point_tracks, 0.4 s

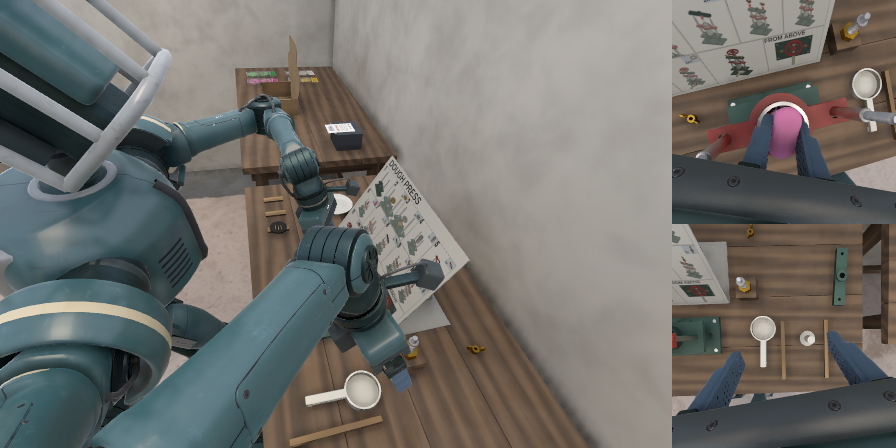R 62 172 447, 29 67 69, 42 55 -72, 92. L -8 49 739, 29 77 57, -21 63 -75, 25. Base. Camera 749, 5 -74 -67
0: (358.8, 305.3, 0.365)
1: (360.7, 317.3, 0.487)
2: (403.3, 385.1, 0.407)
10: (314.0, 202.1, 0.670)
11: (329.1, 251.4, 0.722)
12: (333.4, 238.0, 0.755)
base: (0.000, 0.000, 0.000)

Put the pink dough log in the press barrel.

10: (314.1, 202.4, 0.670)
11: (328.1, 255.4, 0.713)
12: (334.6, 235.1, 0.763)
